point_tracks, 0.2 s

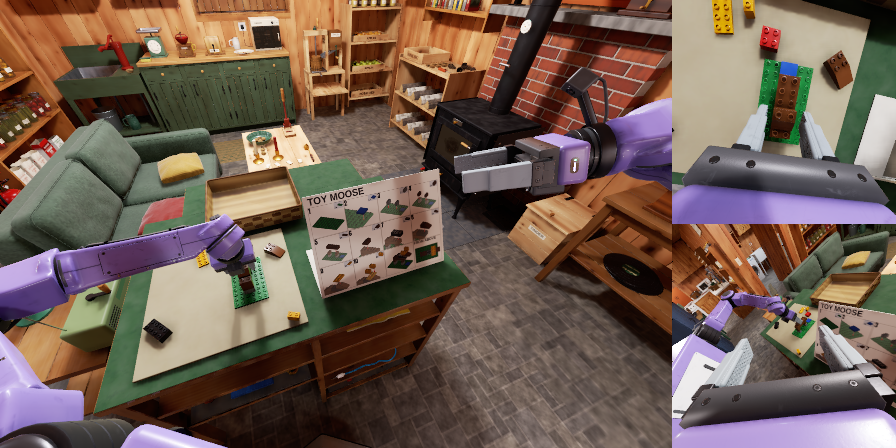R 197 -79 378, -92 10 37, 30 -42 86, 94. L -261 120 697, -12 45 88, 93 -25 26, 46. Base. Camera 1522, 0 -71 -70
0: (567.0, 154.6, 0.334)
1: (472.3, 181.2, 0.329)
2: (461.0, 162.5, 0.427)
10: (229.9, 250.8, 0.591)
11: (252.6, 262.8, 0.705)
12: (228.2, 269.9, 0.688)
base: (0.000, 0.000, 0.000)

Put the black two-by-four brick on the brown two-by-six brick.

0: (566.8, 154.7, 0.334)
1: (472.2, 181.3, 0.330)
2: (460.9, 162.5, 0.427)
10: (222.4, 241.3, 0.562)
11: (247.0, 255.3, 0.676)
12: (221.4, 262.9, 0.659)
